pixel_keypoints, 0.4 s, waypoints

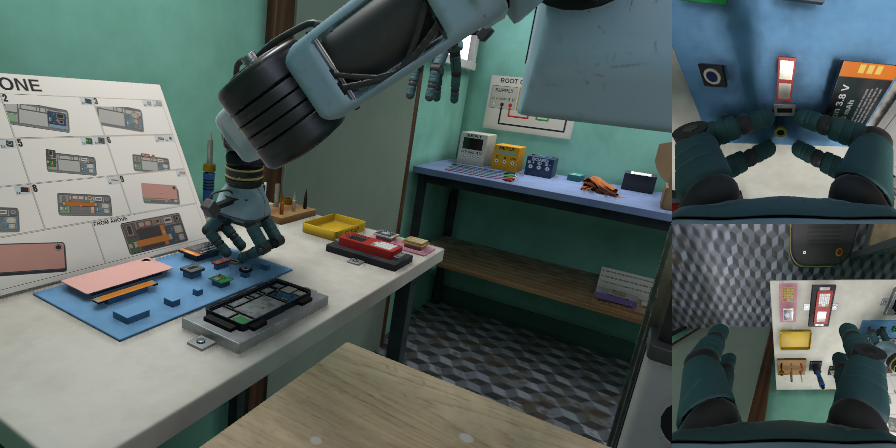R 184 -245 951, -11 96 26, -53 17 -83, 112, tips 19 -66 131, 19 66 131, -19 66 131, -19 -66 131. L -157 60 838, -10 93 35, -88 -25 41, 16, tips 19 16 109, 19 -16 109, -19 -16 109, -19 16 109. Base. Camera 1119, 11 -96 -26

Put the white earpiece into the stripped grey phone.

R606205499 L408454501398552500412560503t500495500i500505500m500505500r500495500 B501500500
